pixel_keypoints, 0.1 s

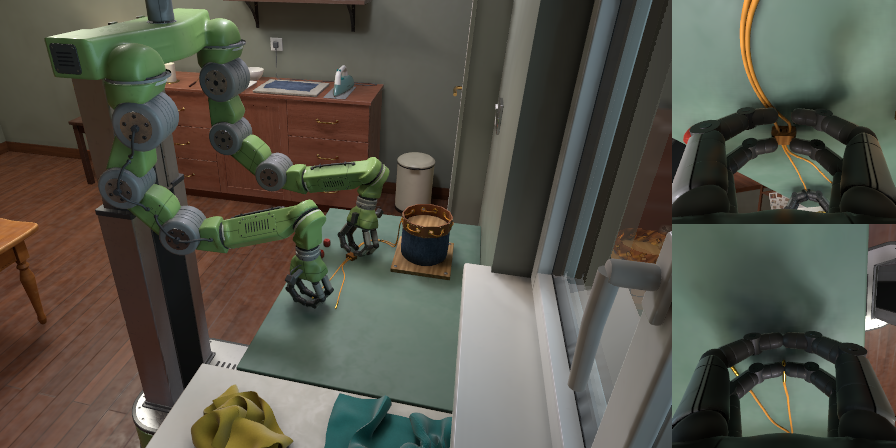R -69 206 1332, 1 86 50, -88 -24 42, 0, tips 19 -7 131, 18 6 130, -18 7 130, -18 -8 131. L 59 90 1530, -19 94 29, 72 34 -60, 12, tips 19 14 131, 18 -14 131, -18 -14 131, -18 14 131. Base. Camera 1638, 0 -87 -49

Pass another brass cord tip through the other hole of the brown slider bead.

R469566492474624491468621491t500501499i500498498m500497498r500502498 L526488500523548499513540502t500499500i500500500m500499501r500501500 B500500500
